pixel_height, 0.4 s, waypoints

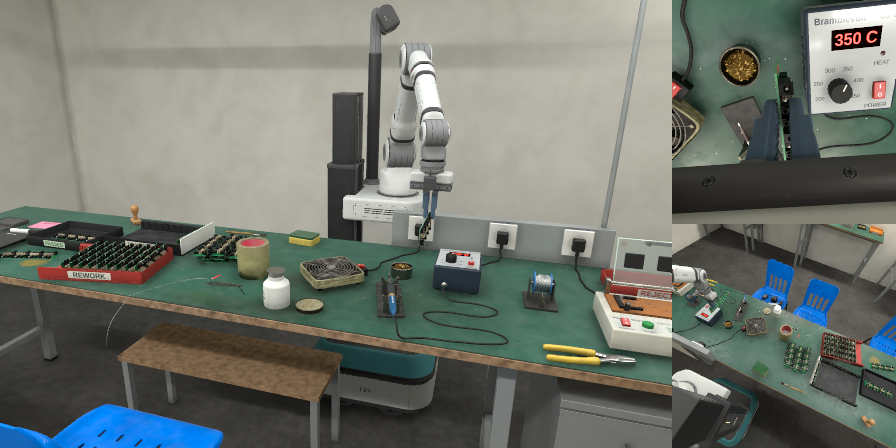R 263 373 1297, -1 100 0, 95 0 -31, 8. Base. Camera 569, 0 30 95, 100 0 0

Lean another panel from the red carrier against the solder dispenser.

R428213196500500500492 B572500501
